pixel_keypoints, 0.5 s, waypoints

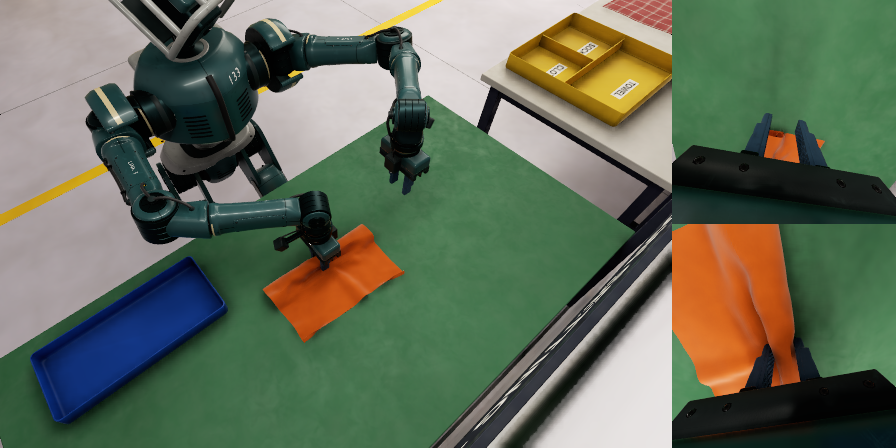R -38 88 1005, 2 56 83, -61 -65 46, 28. L 153 -96 983, 3 56 83, 60 65 -46, 34. Base. Camera 1755, -2 -57 -82

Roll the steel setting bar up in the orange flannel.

R471479467480533472471516468 B500500500
